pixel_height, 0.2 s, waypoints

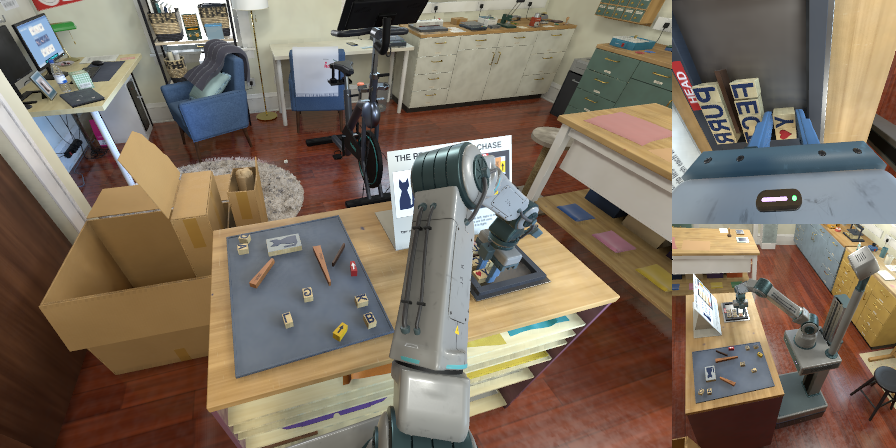R 419 691 570, -1 100 -1, 27 0 -96, 33. Base. Camera 719, 0 67 75, 100 0 0

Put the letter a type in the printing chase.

R486269039500500500511 B500500500
